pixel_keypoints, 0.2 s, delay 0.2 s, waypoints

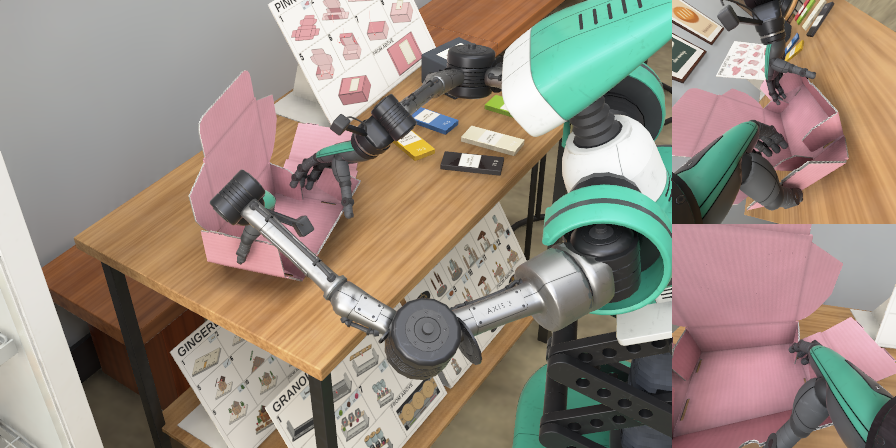R -28 -41 1657, -26 93 28, -63 -38 68, 96, tips 15 -30 113, 24 122 114, 2 126 113, -12 118 115, -29 115 94. L -141 26 1504, -23 66 72, -29 66 -69, 61, tips 14 -6 125, 21 -81 125, 4 -83 125, -12 -84 122, -27 -84 109. Base. Camera 1040, -6 -78 -62

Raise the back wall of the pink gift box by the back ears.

R501374501504484501465450501t501500499i498500499m502497502l500501499 L422411487401510487417469485t501492500i500502500m500503500r500503500l500502500 B500500500
